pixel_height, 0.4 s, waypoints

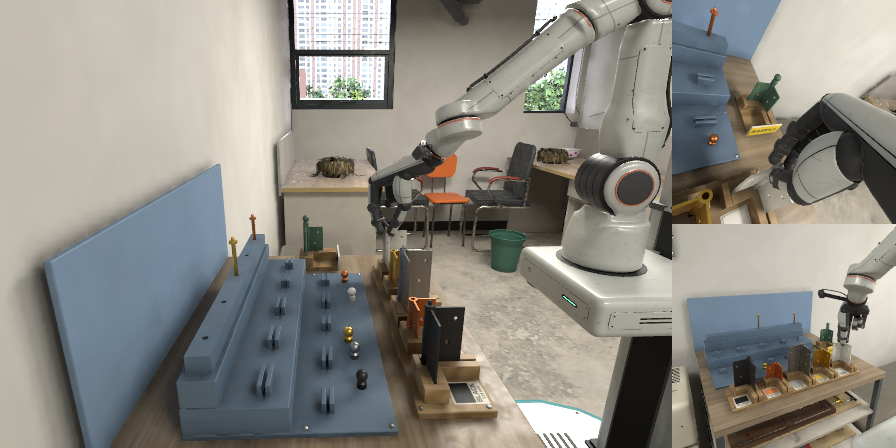R 122 282 916, -5 100 3, -73 -6 68, 2, tips 21 53 176, 34 77 178, 8 76 177, -14 61 79, -31 59 72. Base. Camera 359, 0 29 96, 100 0 0

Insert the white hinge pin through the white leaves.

R386227075501500499506t500497500i500504500m500503500r500500500l501500501 B500500500
